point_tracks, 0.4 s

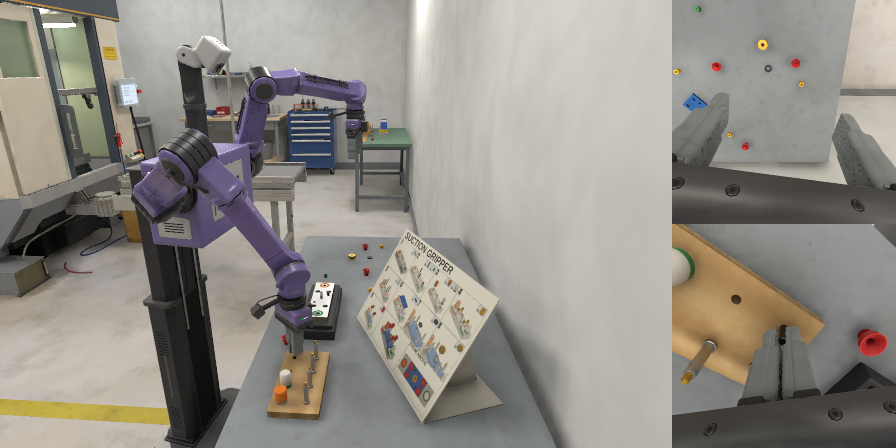R -100 306 1066, 2 94 34, -63 -25 73, 7. L 71 -260 1583, 2 94 34, 27 -33 90, 94. Base. Camera 689, -2 -94 -34
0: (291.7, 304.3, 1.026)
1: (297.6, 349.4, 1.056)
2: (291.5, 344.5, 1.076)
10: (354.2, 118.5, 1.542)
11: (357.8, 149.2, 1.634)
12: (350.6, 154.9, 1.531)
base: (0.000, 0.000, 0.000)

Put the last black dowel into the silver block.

0: (293.7, 280.9, 1.033)
1: (298.7, 325.8, 1.066)
2: (294.1, 322.4, 1.081)
10: (354.1, 118.4, 1.542)
11: (357.8, 149.2, 1.634)
12: (350.5, 154.8, 1.531)
